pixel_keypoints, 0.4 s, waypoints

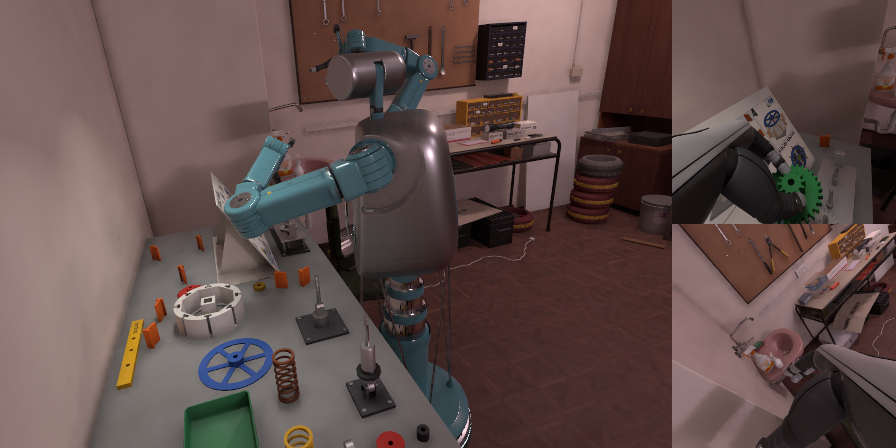R -59 -563 1537, -86 28 42, 44 0 90, 96, tips 15 -12 123, 21 106 124, 4 106 125. L -214 -124 1374, 28 57 77, 91 9 -40, 15, tips 15 -24 124, 15 -64 125, 7 -44 63. Base. Camera 624, -7 -92 -38

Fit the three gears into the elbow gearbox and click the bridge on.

R511256500476270500491285500 L436434578449466580444466573t501485496i502514496m500500500
